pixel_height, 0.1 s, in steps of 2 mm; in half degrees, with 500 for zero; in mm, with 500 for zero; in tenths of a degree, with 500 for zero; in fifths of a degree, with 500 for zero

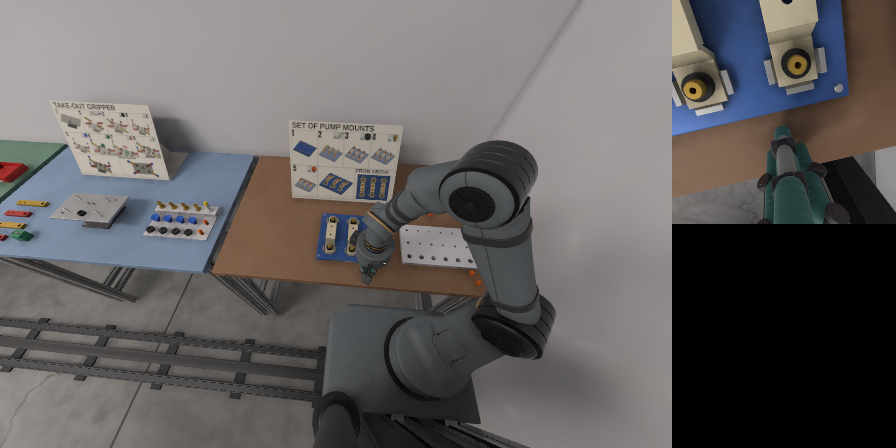R 105 713 289, 0 100 1, 91 0 42, 14. Base. Head 5 56. Camera 1586, 0 83 56, 100 0 0

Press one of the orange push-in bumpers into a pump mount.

R366270440500500500486 B500500500
